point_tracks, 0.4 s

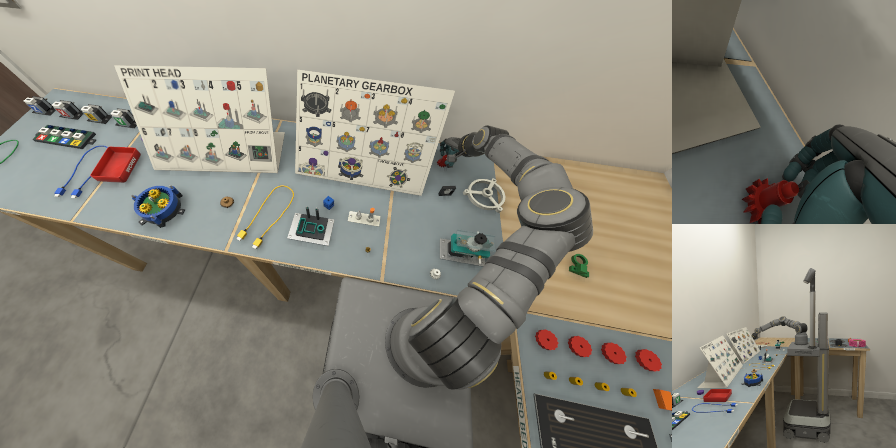R 368 -218 869, 0 46 89, -16 -88 46, 15, tips 14 20 90, 14 59 92, 6 37 62. Base. Camera 686, 0 -46 -89
0: (458.1, 131.4, 0.763)
1: (444.9, 162.9, 0.861)
2: (441.3, 155.0, 0.877)
3: (0.014, 0.020, 0.090)
4: (0.014, 0.059, 0.092)
5: (0.006, 0.037, 0.062)
base: (0.000, 0.000, 0.000)

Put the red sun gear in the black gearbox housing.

0: (458.1, 131.3, 0.763)
1: (444.6, 162.0, 0.863)
2: (441.7, 155.7, 0.875)
3: (0.014, 0.025, 0.090)
4: (0.014, 0.054, 0.092)
5: (0.006, 0.036, 0.061)
